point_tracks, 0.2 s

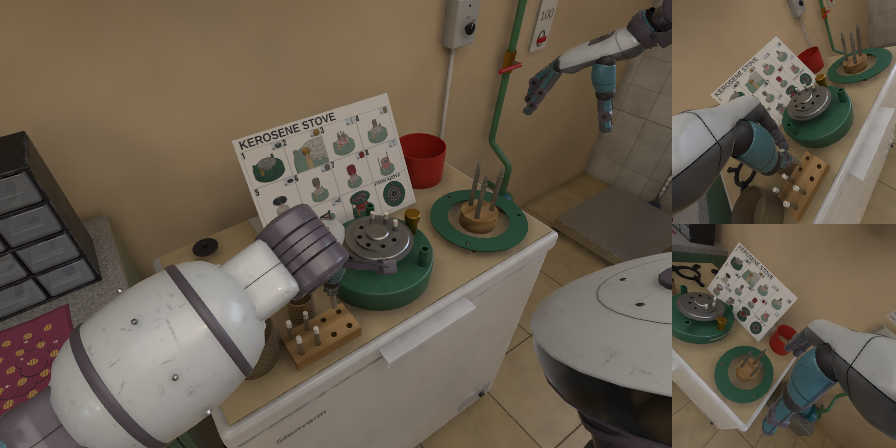R 461 -219 811, 6 75 66, -75 -40 53, 119, tips 21 -14 152, 30 130 154, 6 130 155. L -8 98 696, 6 69 72, 2 72 -69, 0, tips 21 -47 153, 24 -71 154, 8 -54 80. Camera 720, -5 -75 -66
0: (586.6, 51.6, 0.732)
1: (604.1, 122.9, 0.774)
2: (530.9, 104.8, 0.847)
3: (0.021, -0.014, 0.152)
4: (0.030, 0.130, 0.154)
5: (0.006, 0.130, 0.155)
10: (325.1, 233.5, 0.610)
11: (330.5, 285.2, 0.689)
12: (330.3, 275.6, 0.703)
13: (0.021, -0.047, 0.153)
14: (0.024, -0.071, 0.154)
15: (0.008, -0.054, 0.080)

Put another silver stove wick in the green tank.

0: (586.7, 51.5, 0.733)
1: (604.0, 122.8, 0.775)
2: (530.9, 104.7, 0.848)
10: (342.2, 200.2, 0.608)
11: (344.9, 256.3, 0.687)
12: (342.6, 247.5, 0.701)
13: (0.023, -0.058, 0.150)
14: (0.026, -0.061, 0.151)
15: (0.008, -0.056, 0.078)
